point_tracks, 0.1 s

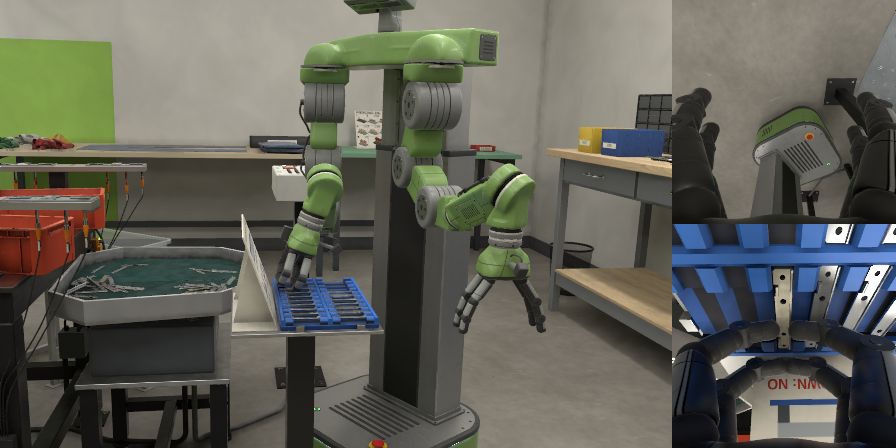R -115 145 1483, -36 93 11, 16 18 -97, 6, tips 19 -11 131, 18 12 130, -18 7 130, -18 -4 130. L 306 186 1218, -2 98 18, -99 0 -11, 126, tips 18 74 147, 18 -74 147, -18 -74 147, -18 74 147. Base. Camera 514, 2 -98 -18
0: (303.1, 238.0, 1.469)
1: (284.0, 284.9, 1.496)
2: (285.0, 288.1, 1.470)
3: (0.019, -0.011, 0.131)
4: (0.018, 0.012, 0.130)
5: (-0.018, 0.007, 0.130)
6: (-0.018, -0.004, 0.130)
10: (502.7, 259.9, 1.196)
11: (460.3, 322.6, 1.210)
12: (535.6, 321.6, 1.226)
13: (0.018, 0.074, 0.147)
14: (0.018, -0.074, 0.147)
15: (-0.018, -0.074, 0.147)
16: (-0.018, 0.074, 0.147)
base: (0.000, 0.000, 0.000)

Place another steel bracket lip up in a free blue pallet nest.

0: (303.1, 237.5, 1.469)
1: (284.1, 284.8, 1.493)
2: (284.9, 287.3, 1.473)
3: (0.019, -0.007, 0.129)
4: (0.018, 0.008, 0.129)
5: (-0.018, 0.003, 0.128)
6: (-0.018, 0.000, 0.128)
